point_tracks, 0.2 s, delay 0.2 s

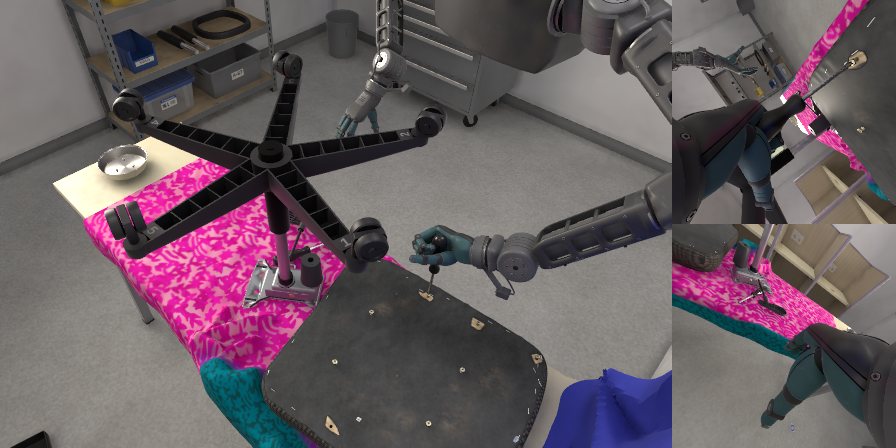R 73 -255 1490, 0 70 71, -81 42 -41, 96, tips 15 -12 123, 21 106 124, 4 106 125, -13 107 122. L 145 71 1037, -96 27 2, 14 54 -83, 25, tips -23 5 113, 20 -35 73, 5 -34 71, -9 -28 66. Base. Camera 1023, 0 -70 -71
0: (361.3, 101.5, 1.404)
1: (375.0, 130.2, 1.513)
2: (344.0, 143.8, 1.466)
3: (0.015, -0.012, 0.123)
4: (0.021, 0.106, 0.124)
5: (0.004, 0.106, 0.125)
6: (-0.013, 0.107, 0.122)
10: (462.0, 241.7, 1.034)
11: (408.4, 264.2, 1.018)
12: (402.9, 251.3, 1.055)
13: (-0.023, 0.005, 0.113)
14: (0.020, -0.035, 0.073)
15: (0.005, -0.034, 0.071)
16: (-0.009, -0.028, 0.066)
base: (0.000, 0.000, 0.000)

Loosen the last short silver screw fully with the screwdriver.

0: (361.2, 101.5, 1.404)
1: (374.9, 130.2, 1.513)
2: (343.9, 143.8, 1.466)
10: (456.9, 234.7, 1.051)
11: (420.9, 273.4, 1.004)
12: (406.6, 262.5, 1.036)
13: (-0.024, 0.006, 0.113)
14: (0.020, -0.036, 0.072)
15: (0.005, -0.034, 0.068)
16: (-0.009, -0.028, 0.061)
